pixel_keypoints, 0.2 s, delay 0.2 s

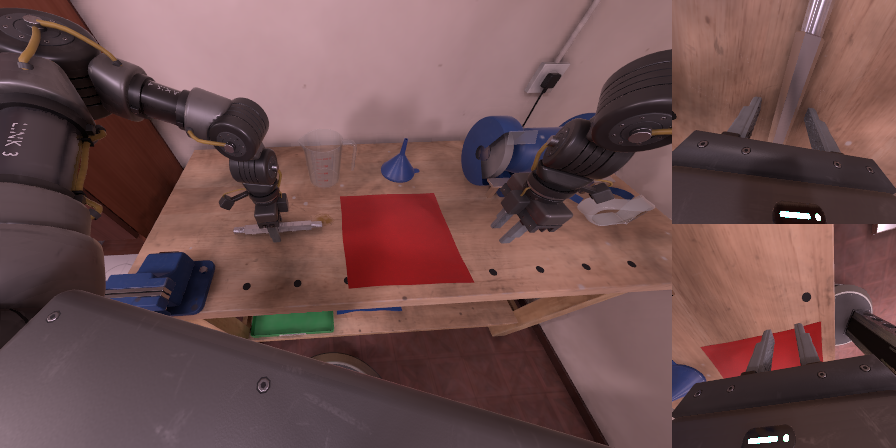R 369 16 496, 0 60 80, 5 80 -60, 30. L -162 10 613, 0 60 80, -12 -79 60, 61. Base. Camera 1392, 0 -61 -80

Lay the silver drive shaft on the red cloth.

R704451499 L430459503441496483441513523 B500500500
